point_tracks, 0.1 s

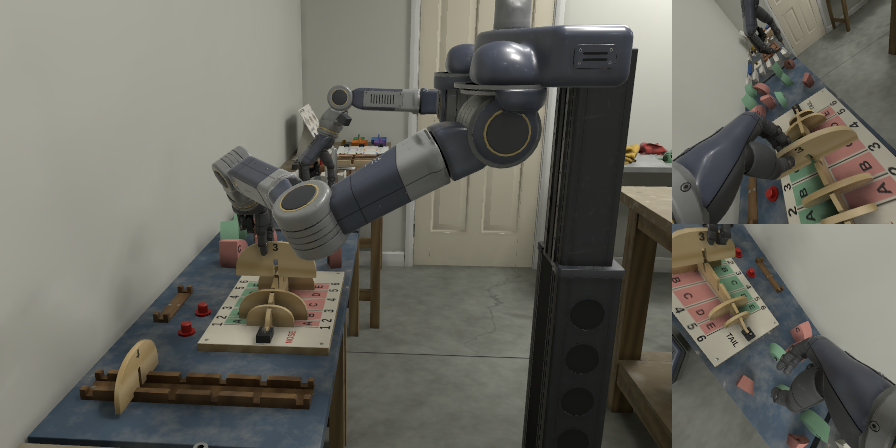R -37 -97 1618, 26 91 33, -93 32 -17, 27, tips 15 26 125, 23 68 126, 7 68 126, -10 40 66, -21 39 60. L -154 49 1318, 6 93 35, -4 36 -93, 4, tips 15 -37 125, 24 -56 126, 7 -57 125, -10 -42 56, -22 -42 50. Base. Camera 553, -1 -96 -27
0: (308.8, 143.2, 1.579)
1: (329.3, 183.6, 1.622)
2: (312.7, 189.2, 1.614)
3: (0.015, 0.026, 0.125)
4: (0.023, 0.068, 0.126)
5: (0.007, 0.068, 0.126)
6: (-0.010, 0.040, 0.066)
7: (-0.021, 0.039, 0.060)
10: (257.4, 192.8, 1.275)
11: (262.5, 248.0, 1.306)
12: (264.2, 243.6, 1.329)
13: (0.015, -0.037, 0.125)
14: (0.024, -0.056, 0.126)
15: (0.007, -0.057, 0.125)
16: (-0.010, -0.042, 0.056)
17: (-0.022, -0.042, 0.050)
base: (0.000, 0.000, 0.000)

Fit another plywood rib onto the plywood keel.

0: (308.8, 143.1, 1.579)
1: (329.3, 183.6, 1.622)
2: (312.8, 189.1, 1.614)
3: (0.014, 0.026, 0.125)
10: (257.6, 200.1, 1.280)
11: (262.9, 254.5, 1.313)
12: (264.4, 250.8, 1.331)
13: (0.017, -0.050, 0.121)
14: (0.023, -0.049, 0.123)
15: (0.006, -0.051, 0.123)
17: (-0.021, -0.041, 0.051)
